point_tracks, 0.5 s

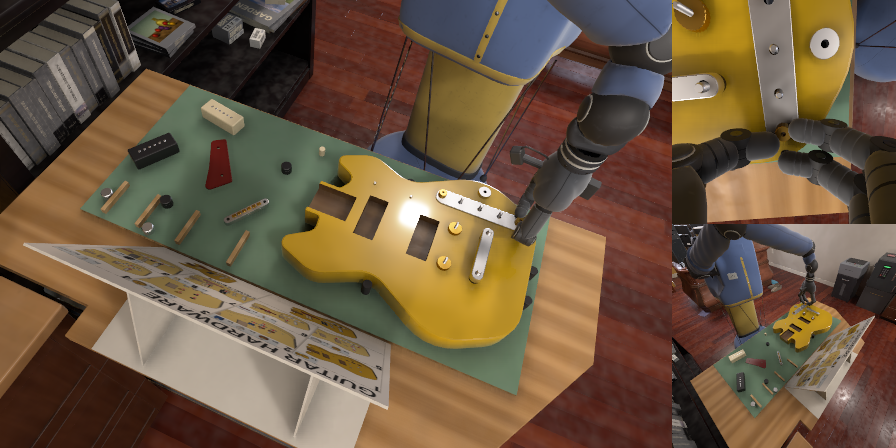R 333 0 798, -7 52 85, 52 -70 48, 3, tips 0 -16 159, 15 13 161, -15 6 157. Base. Camera 716, 8 -52 -85
0: (556.5, 182.2, 0.697)
1: (521.3, 227.6, 0.793)
2: (525.5, 218.6, 0.804)
3: (0.000, -0.016, 0.159)
4: (0.015, 0.013, 0.161)
5: (-0.015, 0.006, 0.157)
base: (0.000, 0.000, 0.000)

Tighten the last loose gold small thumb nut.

0: (552.7, 183.6, 0.696)
1: (514.2, 223.7, 0.798)
2: (525.3, 224.4, 0.799)
3: (0.000, -0.009, 0.155)
4: (0.015, 0.007, 0.158)
5: (-0.015, 0.005, 0.157)
